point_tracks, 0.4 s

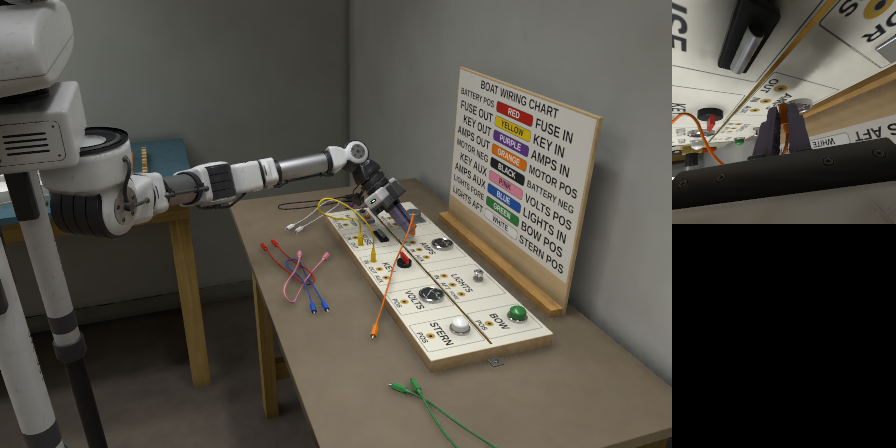R 181 7 1434, 62 78 1, 46 -39 80, 11. Base. Camera 700, -1 -90 -43
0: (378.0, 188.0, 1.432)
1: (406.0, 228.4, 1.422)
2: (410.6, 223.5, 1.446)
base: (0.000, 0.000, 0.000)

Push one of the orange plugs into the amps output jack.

0: (377.8, 188.7, 1.433)
1: (406.6, 228.3, 1.427)
2: (409.5, 225.1, 1.443)
